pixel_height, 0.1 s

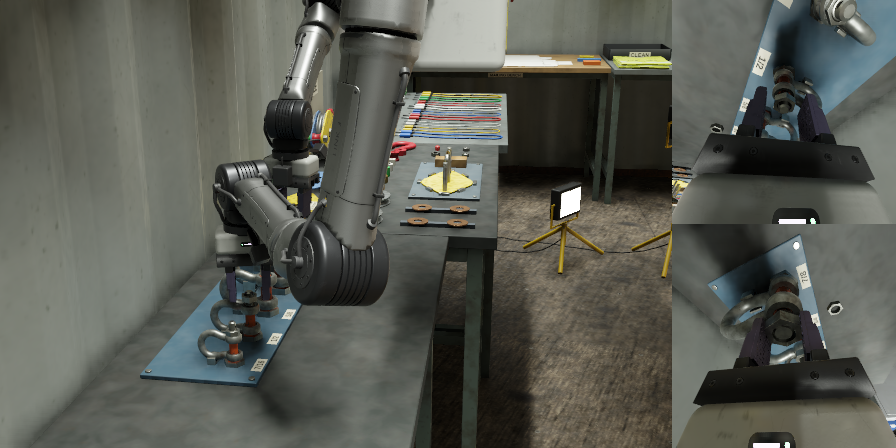R -92 464 1544, 0 100 0, 92 0 -38, 38. L -147 506 1243, 0 100 0, -99 0 -11, 41. Base. Camera 597, -1 31 95, 100 2 0

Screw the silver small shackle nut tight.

R291210130500500500462 L249291088500500500500 B500500500
